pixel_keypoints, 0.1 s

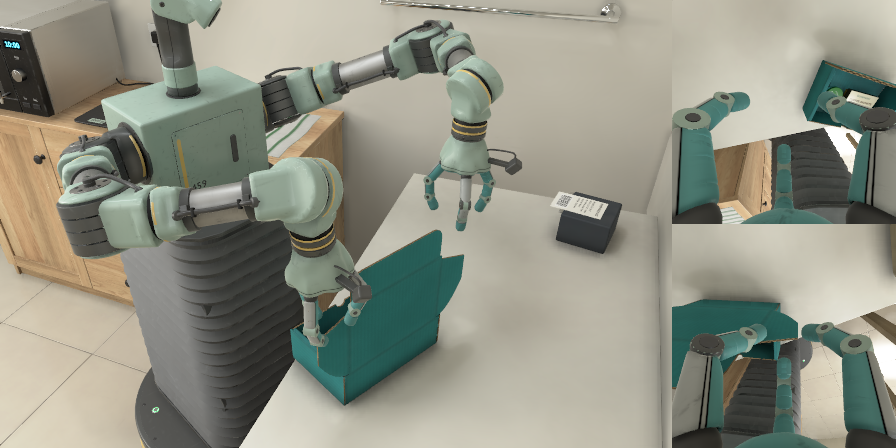R -10 144 889, 12 79 60, -98 21 -7, 44, tips 0 -30 146, 26 15 147, -26 15 147. L 229 -26 1132, -1 86 50, -7 50 -86, 81, tips 0 49 147, 42 -25 146, -42 -24 147. Base. Camera 848, -3 -83 -56

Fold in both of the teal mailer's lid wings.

R481552501515636501470651500t500500500i500500500m500500500 L635418443622532441629490448t500500500i500500500m500499500 B500500500
